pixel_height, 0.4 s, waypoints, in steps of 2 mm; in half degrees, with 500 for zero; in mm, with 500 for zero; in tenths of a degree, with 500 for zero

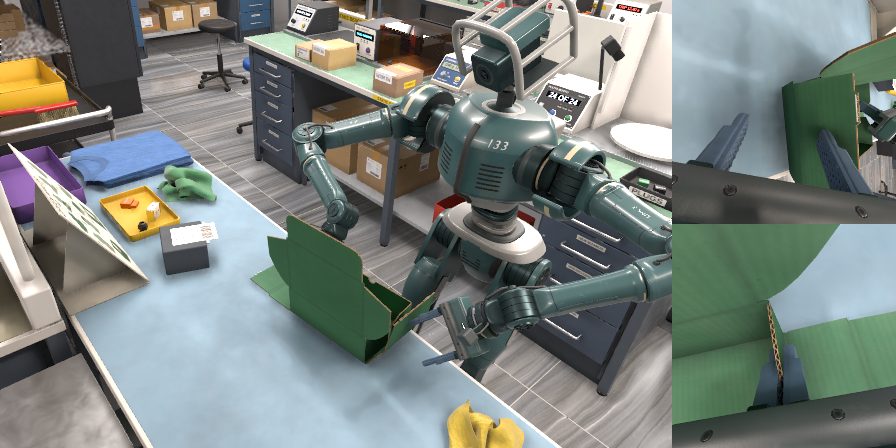R -48 835 944, -43 78 -46, -73 0 69, 2. L 203 777 740, -72 66 22, -33 -60 73, 71. Base. Camera 1726, 2 56 83, 100 -4 0

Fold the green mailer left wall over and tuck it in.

R300293440497500504498 L403331472499500498529 B500500500
